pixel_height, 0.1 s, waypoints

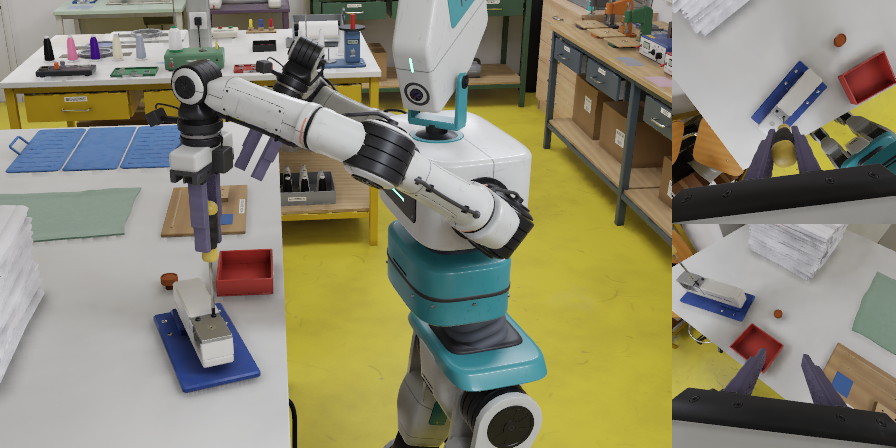R -184 590 1675, -46 84 -29, -53 0 85, 66. L -214 571 1279, -1 100 0, 32 1 95, 29. Base. Camera 791, -1 39 92, 100 1 0

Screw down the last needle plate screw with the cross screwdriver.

R249168201500499500500 L207240218500534500481
